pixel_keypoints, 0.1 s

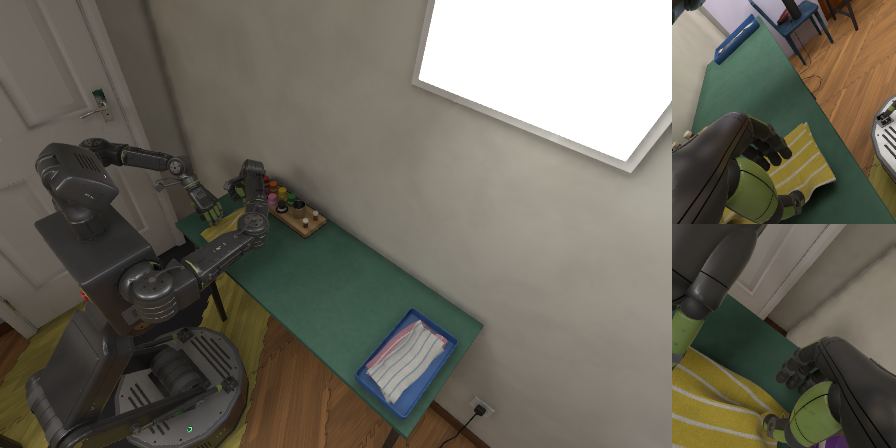R -384 -93 1461, -2 71 70, -75 -47 46, 37, tips 15 21 124, 21 72 125, 4 73 125, -12 73 122, -28 75 109. L -484 -11 1376, 0 72 70, -76 -46 47, 37, tips 15 -21 124, 21 -72 125, 4 -73 125, -12 -73 122, -28 -75 109. Base. Camera 1076, 5 -69 -72

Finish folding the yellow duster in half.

R398428500t500500500m500500501r500500500l500499500 L363458499366488501377500497t500500500i500500500m500499501r500500500l500500500 B500500500
